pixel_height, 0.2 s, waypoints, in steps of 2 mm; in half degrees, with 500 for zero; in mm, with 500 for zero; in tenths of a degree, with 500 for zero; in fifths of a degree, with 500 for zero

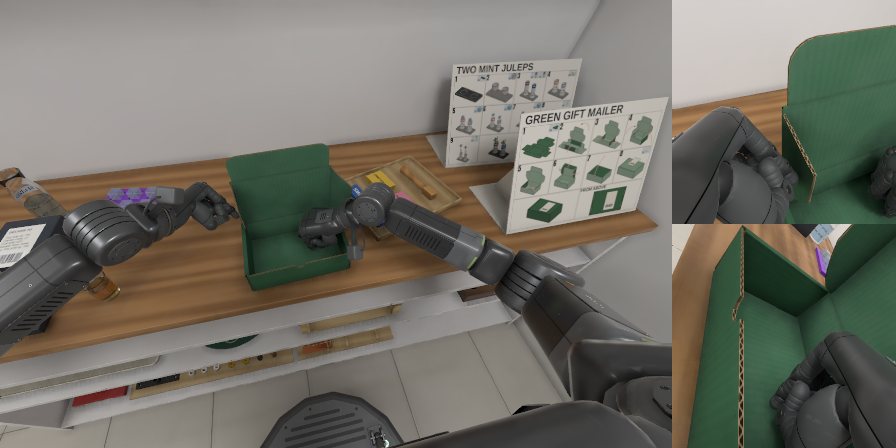R -52 568 402, -13 99 11, -98 -15 16, 0, tips 21 44 80, 17 47 124, 6 43 75, -10 41 66, -22 39 60. L -210 431 383, 56 79 24, 20 15 -97, 0, tips 21 -44 80, 18 -47 124, 6 -44 74, -10 -40 66, -22 -39 60. Base. Head -12 48. Camera 1384, 1 77 64, 100 -1 0

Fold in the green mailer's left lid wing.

R313248404499500499500t500499501i498511503m500500500r500500501l500500500 L240213477506492494500t500500500i500502499m500500500r500500500l500500500 B500500500
